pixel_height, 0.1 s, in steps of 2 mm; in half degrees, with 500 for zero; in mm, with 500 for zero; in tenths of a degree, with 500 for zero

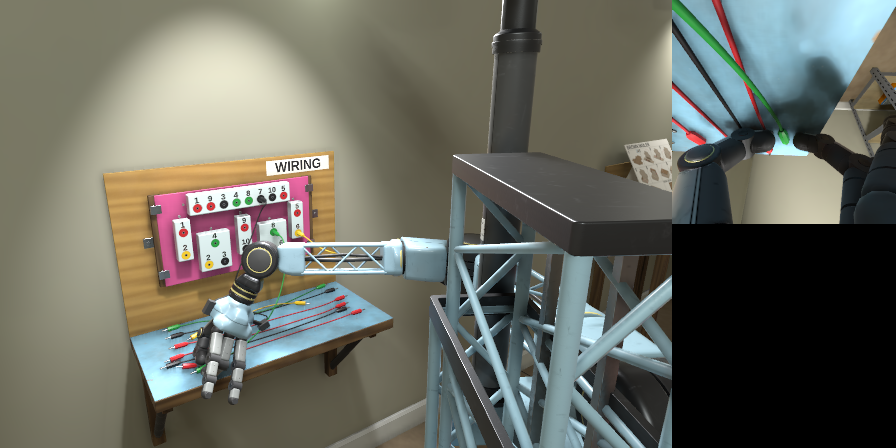R -306 595 871, -49 83 -27, 50 1 -87, 21, tips 0 -23 157, 30 124 157, 0 21 160, -30 124 157. Base. Camera 1342, 0 29 96, 100 1 0

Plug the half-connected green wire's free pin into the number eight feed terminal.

R201369372499500500498t500501501i500500500m500497500r500499500 B500500500
